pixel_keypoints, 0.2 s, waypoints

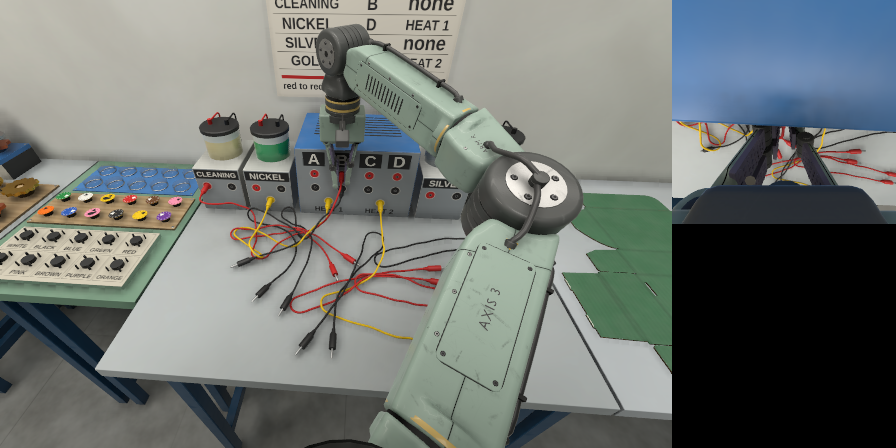R 12 -103 673, 0 73 68, 100 2 -2, 11. Base. Camera 1300, 0 -75 -66

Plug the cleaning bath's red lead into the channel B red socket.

R505348496500427497510427497 B500500500
